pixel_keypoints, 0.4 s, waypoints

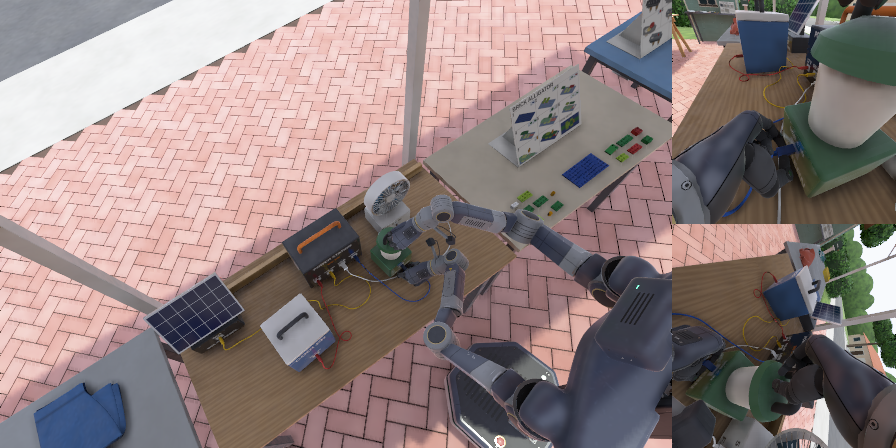R 221 66 1322, -16 15 97, -75 62 -22, 0, tips 17 36 125, 16 58 125, 7 43 74, -10 40 66, -21 39 60. L 269 179 1470, -29 -2 96, 78 -58 23, 2, tips 15 -34 107, 19 -56 108, 7 -44 65, -10 -42 58, -22 -41 53. Base. Camera 1426, -13 -48 -87

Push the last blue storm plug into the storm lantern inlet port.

R573514481563517483557524481t499500500i500501500m500499500r500500500l500500500 L584574483572563485566571483t503507500i498490499m499501512r500501506l501502506 B500499500
